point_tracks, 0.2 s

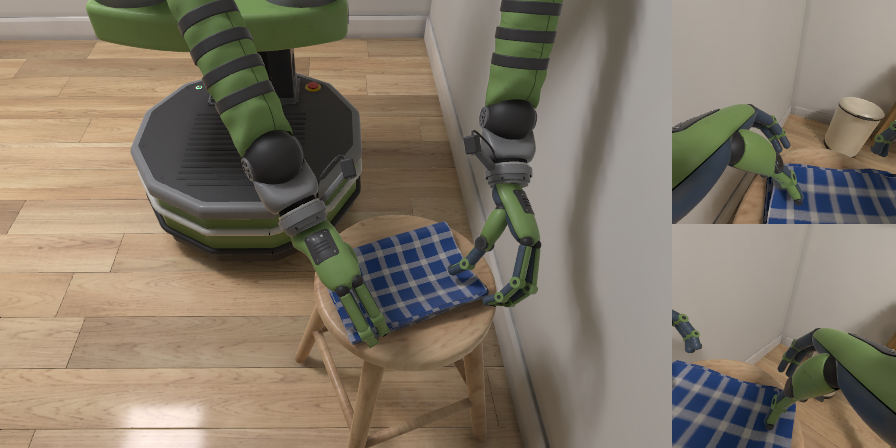R 44 124 707, 39 70 60, 25 55 -80, 61, tips 15 3 145, 23 79 144, 6 79 144. L 206 86 745, -46 83 32, -57 -55 61, 60, tips 15 -3 145, 23 -78 144, 6 -79 144. Camera 1105, 0 -67 -74
0: (333.5, 254.3, 0.634)
1: (358.1, 291.3, 0.739)
2: (375.4, 330.9, 0.674)
3: (0.015, 0.003, 0.145)
4: (0.023, 0.079, 0.144)
5: (0.006, 0.079, 0.144)
10: (519.3, 213.4, 0.707)
11: (454.0, 264.6, 0.769)
12: (493.5, 297.8, 0.720)
13: (0.015, -0.003, 0.145)
14: (0.023, -0.078, 0.144)
15: (0.006, -0.079, 0.144)

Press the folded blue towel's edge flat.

0: (336.2, 261.7, 0.625)
1: (363.0, 302.5, 0.725)
2: (380.8, 341.0, 0.658)
3: (0.015, 0.002, 0.146)
10: (525.9, 219.7, 0.697)
11: (461.4, 274.6, 0.756)
12: (502.7, 306.6, 0.704)
